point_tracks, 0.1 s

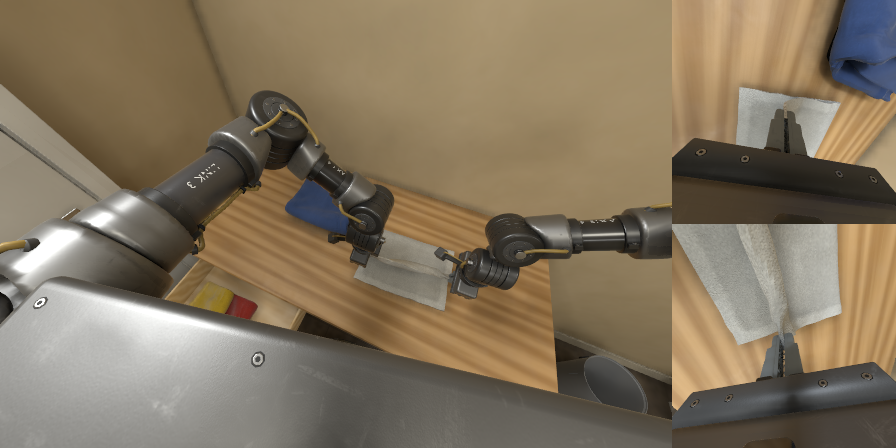R 347 162 664, 11 33 94, 38 -88 27, 4. L 89 91 710, 11 33 94, 37 -89 27, 3. Base. Head 12 56. Camera 1532, 0 -56 -83
0: (470.6, 272.7, 0.552)
1: (451.1, 281.7, 0.661)
2: (453.1, 273.9, 0.667)
10: (363.6, 242.1, 0.598)
11: (364.3, 248.4, 0.713)
12: (361.8, 255.0, 0.707)
base: (0.000, 0.000, 0.000)
head: (0.209, 0.979)

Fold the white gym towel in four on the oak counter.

0: (466.6, 278.6, 0.564)
1: (448.1, 286.8, 0.673)
2: (449.6, 280.5, 0.679)
10: (362.0, 248.0, 0.610)
11: (362.5, 254.3, 0.724)
12: (360.4, 260.1, 0.719)
head: (0.211, 0.976)
